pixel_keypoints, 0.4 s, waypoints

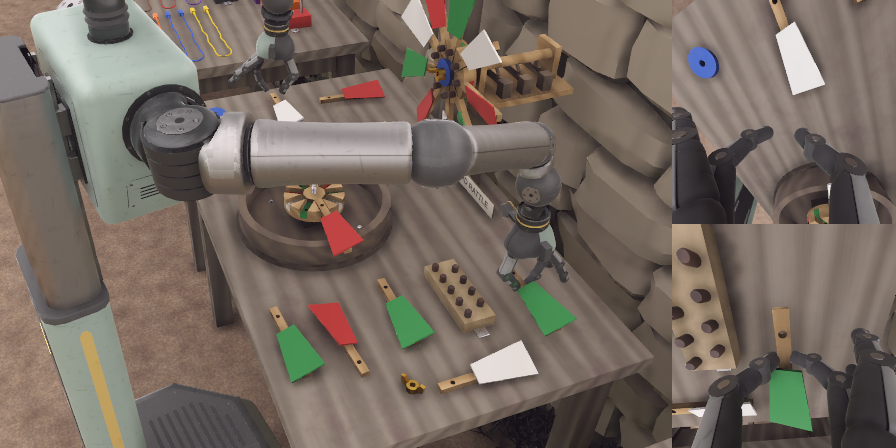R 357 111 1428, 4 77 64, 92 -28 28, 9, tips 0 -13 144, 23 81 144, 0 13 146, -23 81 144. L -154 -343 1850, -9 76 64, 99 16 -5, 24, tips 0 22 145, 23 -101 131, 0 -20 146, -23 -102 129. Base. Camera 1049, 1 -77 -63

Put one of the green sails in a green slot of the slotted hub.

R649474518640548517645539520t500529483i500499500m500458470r500499500 L439228500444296500430292500t500500500i500498498m500500500r500500500 B500500500
